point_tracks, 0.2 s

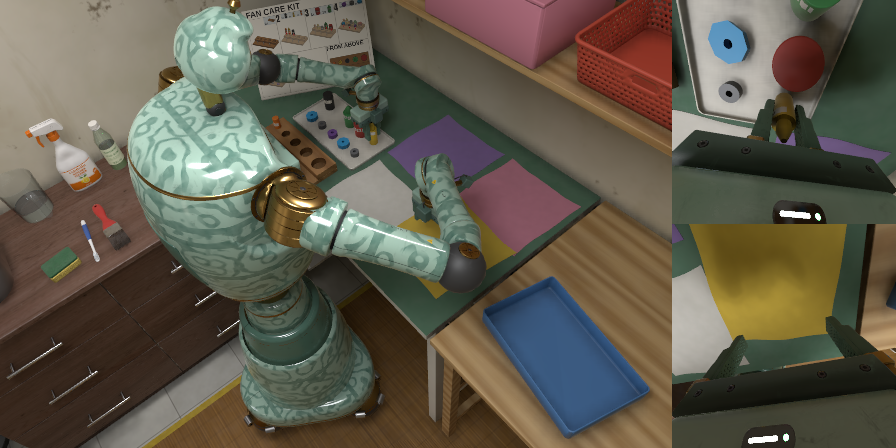R 248 12 1364, 14 60 79, 59 59 -56, 110. L 116 -286 1717, 15 60 78, 80 -54 27, 27. Base. Camera 1237, -14 -60 -79
0: (433.7, 197.4, 1.270)
1: (416.3, 213.0, 1.400)
2: (452.1, 243.6, 1.328)
10: (367.7, 103.1, 1.623)
11: (377.4, 128.9, 1.723)
12: (365.7, 136.4, 1.710)
base: (0.000, 0.000, 0.000)

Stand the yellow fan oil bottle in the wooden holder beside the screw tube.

0: (433.7, 197.4, 1.269)
1: (416.3, 213.0, 1.400)
2: (452.1, 243.6, 1.328)
10: (367.2, 99.5, 1.612)
11: (376.7, 125.9, 1.712)
12: (365.6, 132.9, 1.700)
